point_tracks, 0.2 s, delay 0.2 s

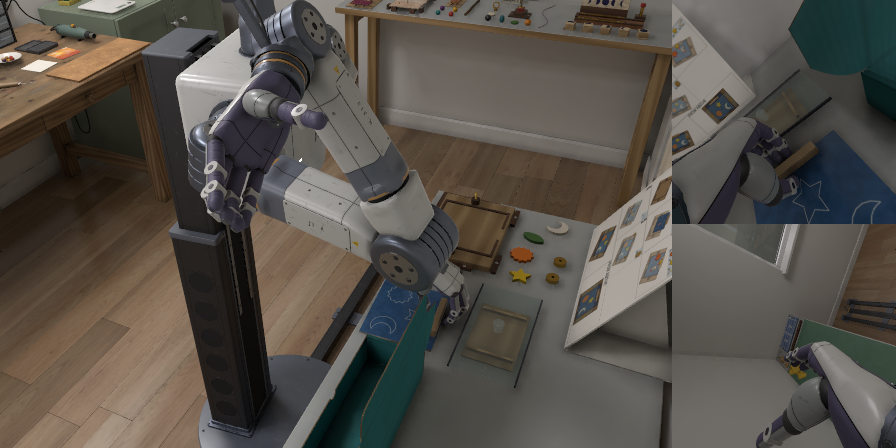R -63 -56 578, 39 50 -78, -76 65 4, 96, tips 15 -12 123, 21 106 124, 4 106 125, -13 107 122, -28 104 102. L 208 183 1292, 3 81 59, -89 -25 38, 27, tips 15 -26 124, 21 -67 125, 4 -68 125, -13 -68 122, -28 -70 109. Base. Camera 940, -3 -81 -59
0: (231.1, 113.7, 0.671)
1: (314.3, 119.4, 0.576)
2: (218.3, 203.5, 0.580)
3: (0.015, -0.012, 0.123)
4: (0.021, 0.106, 0.124)
5: (0.004, 0.106, 0.125)
6: (-0.013, 0.107, 0.122)
7: (-0.028, 0.104, 0.102)
10: (441.8, 268.0, 1.221)
11: (426.7, 309.7, 1.301)
12: (448.8, 316.7, 1.283)
13: (0.015, -0.026, 0.124)
14: (0.021, -0.067, 0.125)
15: (0.004, -0.068, 0.125)
16: (-0.013, -0.068, 0.122)
17: (-0.028, -0.070, 0.109)
base: (0.000, 0.000, 0.000)

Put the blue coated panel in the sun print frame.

0: (231.1, 113.6, 0.671)
1: (314.2, 119.3, 0.576)
2: (218.2, 203.4, 0.580)
10: (441.8, 267.8, 1.221)
11: (430.2, 310.7, 1.298)
12: (445.2, 315.5, 1.286)
13: (0.015, -0.034, 0.124)
14: (0.021, -0.059, 0.125)
15: (0.004, -0.061, 0.125)
16: (-0.013, -0.058, 0.122)
17: (-0.027, -0.060, 0.109)
